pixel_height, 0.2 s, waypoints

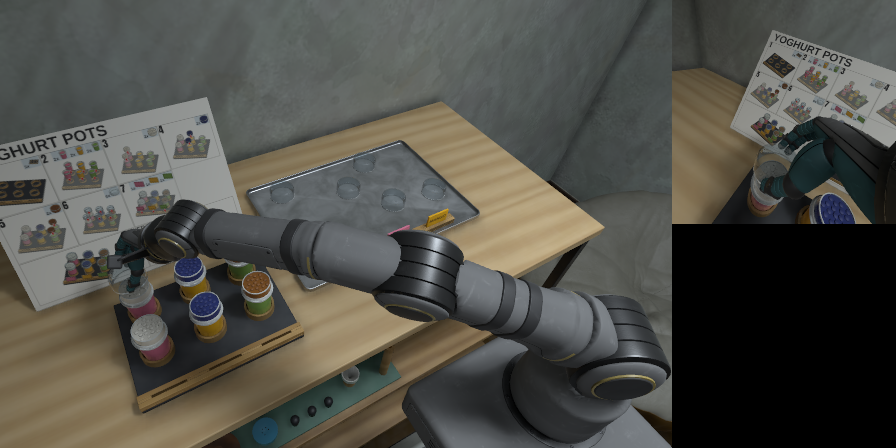R -319 602 433, -40 89 -24, -52 0 85, 43, tips 12 11 104, 18 66 105, 4 67 105. Base. Camera 738, 4 73 68, 100 -5 0

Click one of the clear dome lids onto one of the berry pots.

R126273133499500500485t502525494i499484497m500491498 B500500500
